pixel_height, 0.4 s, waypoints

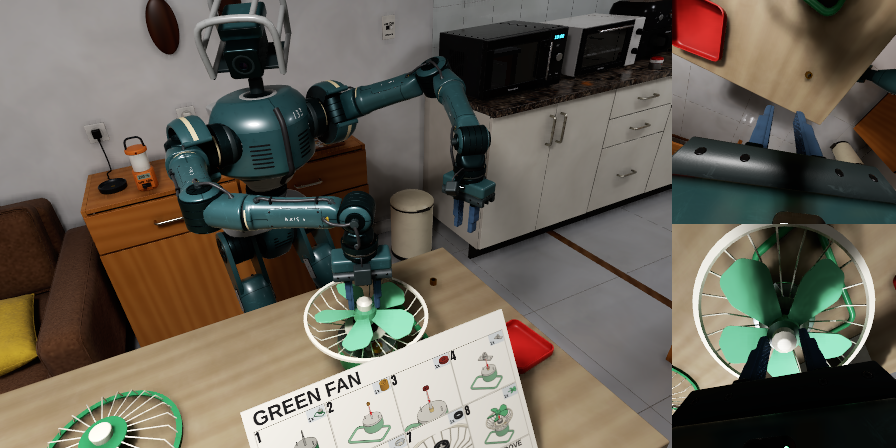R 6 593 668, 1 100 0, 100 -1 2, 41. L 258 561 880, 0 100 0, -62 0 79, 28. Base. Camera 759, -4 52 85, 100 9 0

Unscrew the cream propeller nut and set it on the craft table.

R363300166501602500500 L464223198 B500500500
